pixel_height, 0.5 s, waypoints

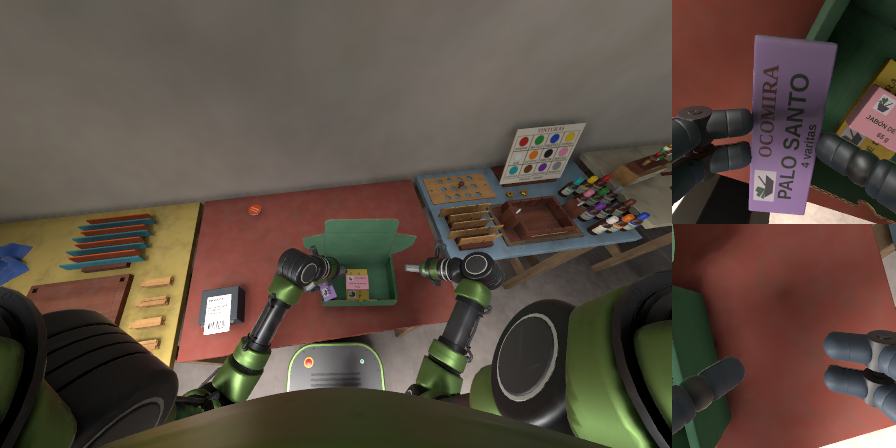R 290 767 293, 4 94 34, 100 -1 -10, 47, tips 0 -32 129, 12 31 130, -12 31 130. L -38 772 252, -6 100 3, 92 4 39, 36, tips 0 27 128, 12 -26 130, -12 -26 130. Base. Camera 881, 0 85 52, 100 0 0

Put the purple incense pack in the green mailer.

R422269114500500500499t500500500i500500500m500500500 L357276112500544499485t500496498i500503499m500504499 B500500500
